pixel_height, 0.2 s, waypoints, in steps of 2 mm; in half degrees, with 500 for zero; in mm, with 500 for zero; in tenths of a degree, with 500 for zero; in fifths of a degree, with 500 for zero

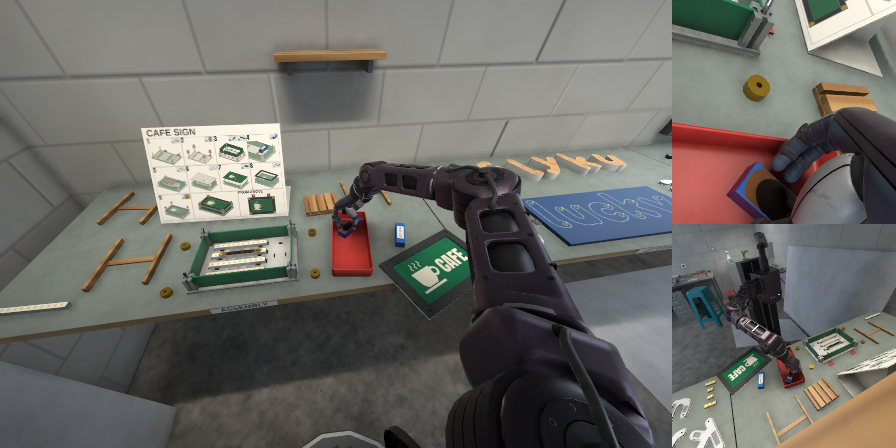R 32 488 535, 12 99 -11, -81 16 56, 36, tips 13 15 104, 20 64 105, 6 63 105, -8 33 56, -18 33 50. Base. Head -28 42. Camera 1349, 0 67 74, 100 0 0

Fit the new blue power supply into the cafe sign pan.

R336226491500432516499t500499500i500500500m500501500r500500499l500500500 B500500500
